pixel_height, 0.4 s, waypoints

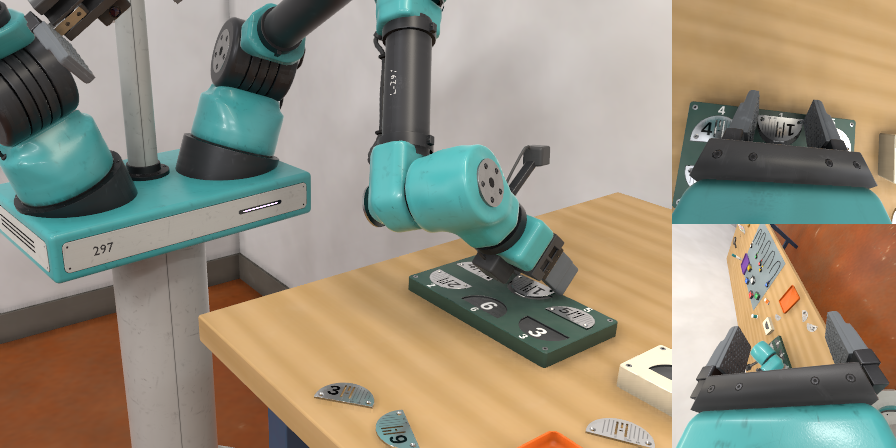R -185 82 670, 58 45 -68, -75 63 -23, 94. L 247 386 830, 63 66 41, 55 -1 -83, 57. Camera 428, 0 37 93, 100 -1 0

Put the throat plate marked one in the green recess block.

R118021346 L535269042500500500490
